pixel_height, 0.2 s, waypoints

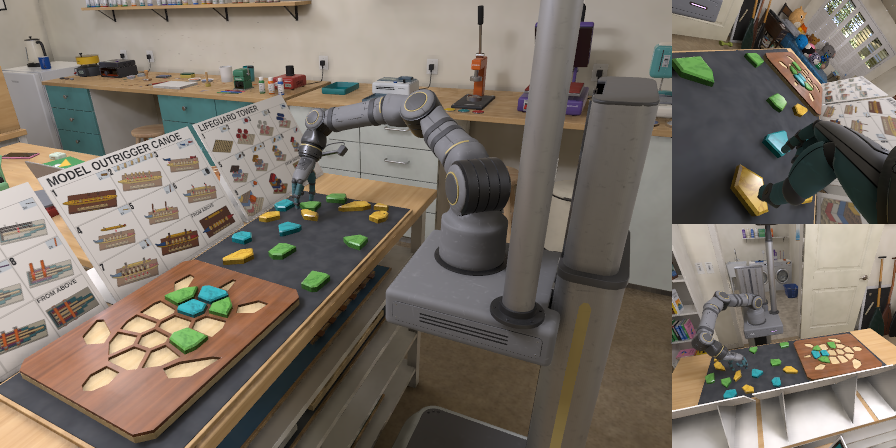R -105 521 1223, -1 100 -1, -54 -1 -84, 33, tips 12 8 104, 12 70 106, 5 37 62. Base. Camera 589, -2 44 90, 100 4 0

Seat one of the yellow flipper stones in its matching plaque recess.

R308206044501494500499t500500500i500500500m500500499 B500500500
